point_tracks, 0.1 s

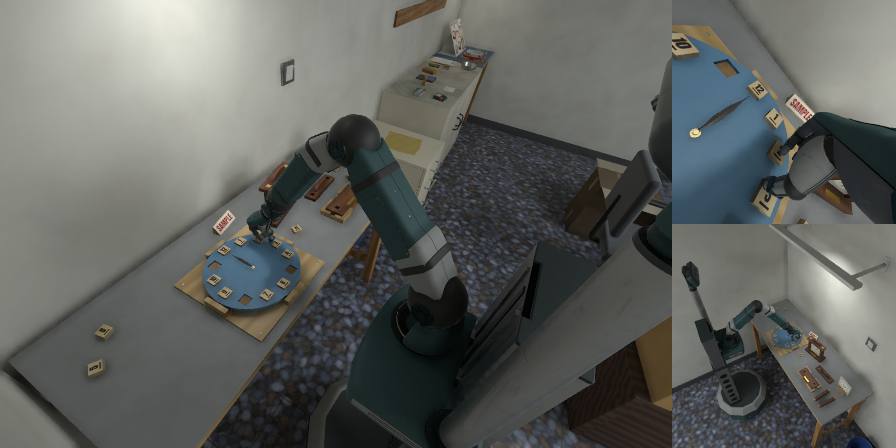R -241 47 1072, 9 68 73, -86 -31 40, 23, tips 15 19 124, 15 71 124, 7 43 74. Base. Camera 847, 9 -73 -68
0: (253.4, 211.8, 0.985)
1: (268.2, 239.1, 1.064)
2: (258.2, 234.9, 1.081)
3: (0.015, 0.019, 0.124)
4: (0.015, 0.071, 0.124)
5: (0.007, 0.043, 0.074)
base: (0.000, 0.000, 0.000)

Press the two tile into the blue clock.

0: (253.7, 212.1, 0.986)
1: (270.7, 240.3, 1.060)
2: (257.6, 235.0, 1.084)
3: (0.015, 0.013, 0.124)
4: (0.016, 0.087, 0.125)
5: (0.006, 0.043, 0.074)
